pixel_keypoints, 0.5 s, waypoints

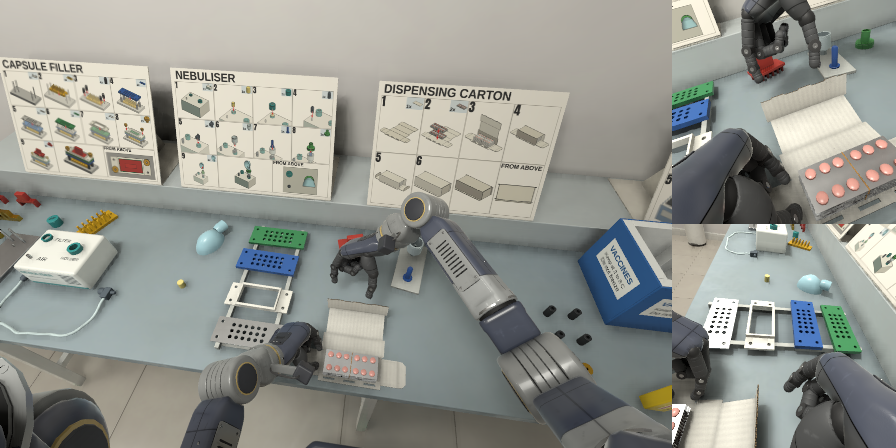R 35 135 708, -12 90 41, -86 -30 42, 48, tips 15 4 124, 15 90 126, 6 43 75, -10 40 66, -21 39 60. L -42 279 678, 41 64 65, -16 75 -64, 11, tips 15 -29 123, 15 -67 125, 6 -44 74, -10 -40 66, -21 -39 60. Base. Camera 1512, 0 -65 -76

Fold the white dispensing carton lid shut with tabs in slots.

R518522510532589537504588504t500500500i500500500m500501499r500499500l500500500 L452665509477716502482685514t491513502i500500500m500500500r500500499l500500500 B500500500
